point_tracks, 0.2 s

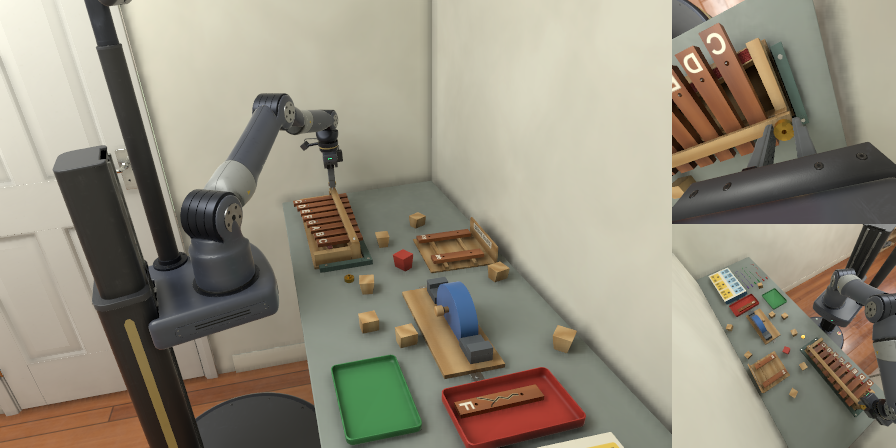R -14 -149 1709, 9 89 45, -8 -44 89, 26. Base. Camera 737, -9 -89 -45
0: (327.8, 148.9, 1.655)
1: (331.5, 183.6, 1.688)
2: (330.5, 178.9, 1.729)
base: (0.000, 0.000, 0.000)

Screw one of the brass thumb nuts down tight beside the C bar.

0: (327.9, 150.2, 1.657)
1: (331.6, 184.6, 1.693)
2: (330.7, 180.4, 1.729)
